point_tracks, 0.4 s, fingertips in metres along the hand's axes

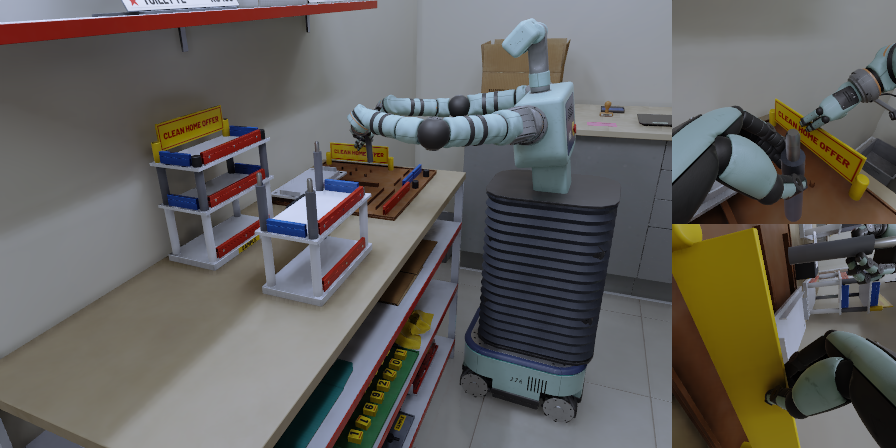R 91 -306 2014, -52 70 49, -40 31 -87, 0, tips 13 34 104, 18 44 105, 3 45 105. L 113 -308 1813, 55 37 75, 72 25 -65, 16, tips 12 -24 104, 17 -53 105, 3 -53 105. Base. Camera 1507, -5 -91 -40
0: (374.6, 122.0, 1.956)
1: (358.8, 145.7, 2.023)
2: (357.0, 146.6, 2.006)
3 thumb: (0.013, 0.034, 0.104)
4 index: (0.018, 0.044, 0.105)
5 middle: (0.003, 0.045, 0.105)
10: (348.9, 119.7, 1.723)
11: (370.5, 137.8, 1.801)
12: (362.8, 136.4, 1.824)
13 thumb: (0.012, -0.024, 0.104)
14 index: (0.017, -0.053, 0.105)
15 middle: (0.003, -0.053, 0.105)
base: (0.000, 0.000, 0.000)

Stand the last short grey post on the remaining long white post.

0: (374.6, 122.4, 1.957)
1: (358.8, 146.1, 2.024)
2: (356.9, 147.0, 2.006)
3 thumb: (0.013, 0.032, 0.104)
4 index: (0.018, 0.046, 0.105)
5 middle: (0.003, 0.046, 0.105)
10: (348.9, 119.7, 1.723)
11: (368.8, 137.5, 1.806)
12: (364.3, 136.7, 1.820)
13 thumb: (0.013, -0.037, 0.100)
14 index: (0.017, -0.044, 0.103)
15 middle: (0.004, -0.050, 0.104)
